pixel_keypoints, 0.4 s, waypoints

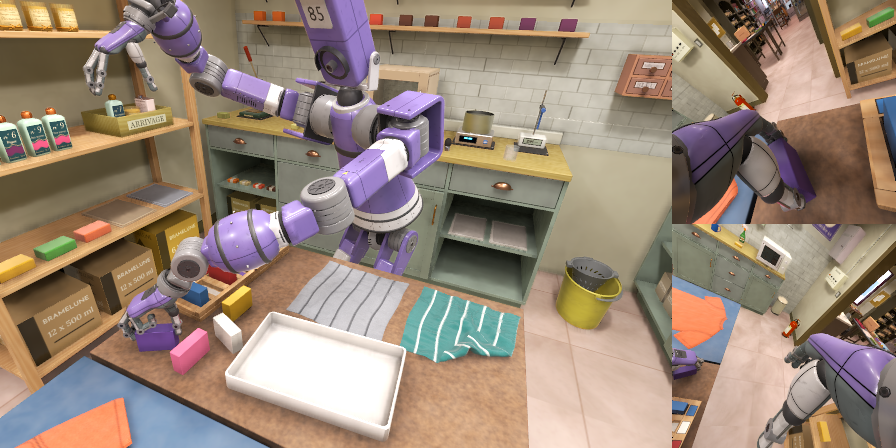R -478 -310 829, -4 88 47, -72 30 -63, 96, tips 15 -12 123, 21 106 124, 4 106 125, -13 107 122. L -398 238 809, -4 89 46, 99 -3 14, 74, tips 15 -4 125, 23 -94 127, 7 -93 125, -10 -41 57. Base. Camera 1449, 4 -88 -46

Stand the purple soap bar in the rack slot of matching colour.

R278207500317294500262298500 L310563479339629480301632483t502463495i499513501m499521497r499499499 B499500500
